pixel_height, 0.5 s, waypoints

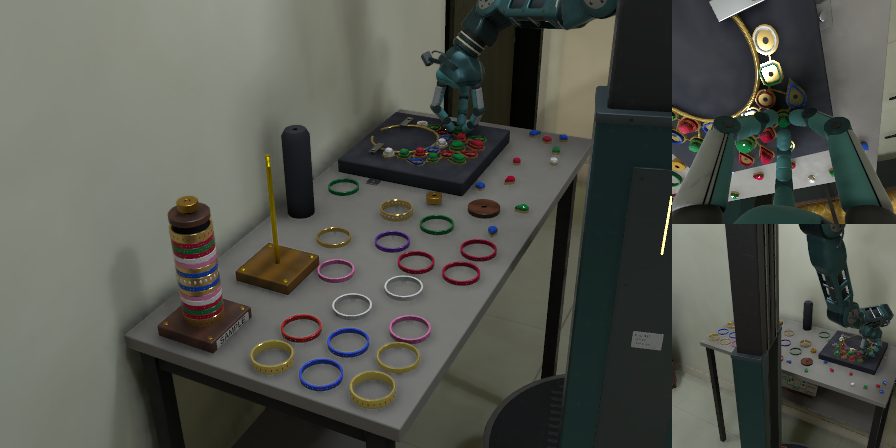R 223 686 1609, 0 100 0, 98 0 21, 18, tips 0 -18 152, 14 8 152, -15 9 152. Base. Camera 739, -2 49 87, 100 5 0

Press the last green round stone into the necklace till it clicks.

R459118064500501500493t500504500i497499500m504498500 B500500500
